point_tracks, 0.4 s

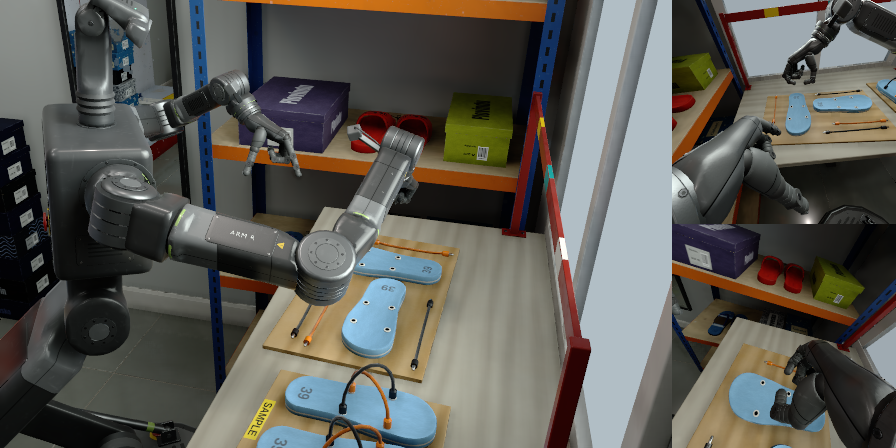R 89 -36 1407, -33 77 54, 43 -39 81, 13, tips 17 27 106, 17 65 108, 6 43 74, -10 40 66, -21 39 60. L -145 -120 1497, -2 100 -5, -100 -2 -3, 72, tips 15 12 123, 15 -105 124, 6 -43 74, -10 -40 66, -22 -39 59. Base. Camera 766, 3 -89 -45
0: (397.9, 159.8, 1.342)
1: (373.7, 208.9, 1.394)
2: (379.5, 203.2, 1.421)
3: (0.017, 0.027, 0.106)
4: (0.017, 0.065, 0.108)
5: (0.006, 0.043, 0.074)
6: (-0.010, 0.040, 0.066)
7: (-0.021, 0.039, 0.060)
10: (272.8, 118.4, 1.503)
11: (251.4, 170.1, 1.496)
12: (291.7, 171.0, 1.499)
13: (0.015, 0.012, 0.123)
14: (0.015, -0.105, 0.124)
15: (0.006, -0.043, 0.074)
16: (-0.010, -0.040, 0.066)
17: (-0.022, -0.039, 0.059)
base: (0.000, 0.000, 0.000)

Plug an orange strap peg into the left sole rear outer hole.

0: (407.6, 165.7, 1.413)
1: (380.2, 210.1, 1.465)
2: (384.8, 204.6, 1.492)
3: (0.017, 0.028, 0.106)
4: (0.018, 0.066, 0.108)
5: (0.006, 0.043, 0.075)
6: (-0.010, 0.040, 0.067)
10: (272.8, 118.4, 1.504)
11: (251.4, 170.1, 1.496)
12: (291.7, 171.0, 1.499)
14: (0.015, -0.106, 0.124)
16: (-0.010, -0.040, 0.067)
17: (-0.021, -0.039, 0.059)
